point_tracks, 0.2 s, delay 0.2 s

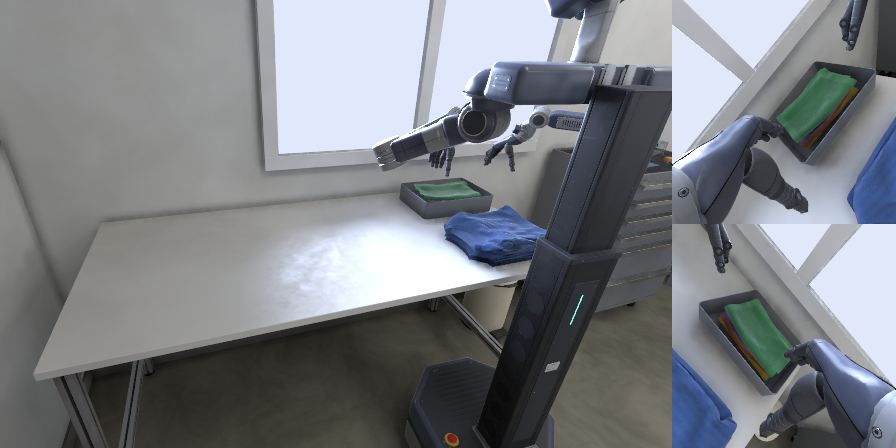R 673 -242 1524, -1 91 42, -61 -34 72, 96, tips 15 -12 123, 21 104 125, 4 107 126, -13 107 122, -28 104 102. L 421 -214 1446, -4 91 41, 0 41 -91, 96, tips 15 12 123, 21 -105 124, 4 -106 125, -13 -107 121, -28 -104 102. Base. Camera 1491, 4 -89 -46
0: (503.7, 135.2, 1.473)
1: (511.3, 167.7, 1.482)
2: (485.3, 161.5, 1.565)
3: (0.015, -0.012, 0.123)
4: (0.021, 0.104, 0.125)
5: (0.004, 0.107, 0.126)
6: (-0.013, 0.107, 0.122)
7: (-0.028, 0.104, 0.102)
10: (447.3, 137.5, 1.397)
11: (446.3, 172.6, 1.393)
12: (438.6, 164.4, 1.499)
13: (0.015, 0.012, 0.123)
14: (0.021, -0.105, 0.124)
15: (0.004, -0.106, 0.125)
16: (-0.013, -0.107, 0.121)
17: (-0.028, -0.104, 0.102)
base: (0.000, 0.000, 0.000)

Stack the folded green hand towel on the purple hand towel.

0: (504.7, 135.0, 1.468)
1: (512.2, 167.6, 1.477)
2: (486.1, 161.2, 1.560)
4: (0.021, 0.106, 0.124)
7: (-0.028, 0.104, 0.103)
10: (448.0, 137.3, 1.391)
11: (446.9, 172.5, 1.388)
12: (439.2, 164.2, 1.494)
14: (0.021, -0.106, 0.125)
15: (0.004, -0.107, 0.125)
16: (-0.013, -0.107, 0.122)
base: (-0.073, 0.009, 0.000)
